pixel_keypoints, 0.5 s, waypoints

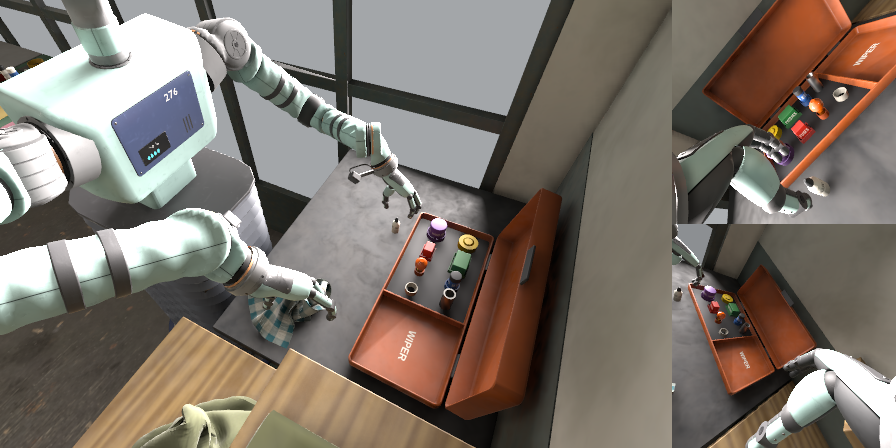R -58 129 562, 3 64 77, 99 6 -10, 81, tips 13 -10 103, 18 89 104, 3 90 105. L 160 -37 923, 4 64 77, -88 -34 32, 52, tips 13 -7 104, 18 -72 106, 3 -71 105. Base. Camera 1527, -3 -64 -77

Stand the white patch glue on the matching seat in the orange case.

R451559500 L564441532550484527571495533t500492500i500508500m500508500 B500500500
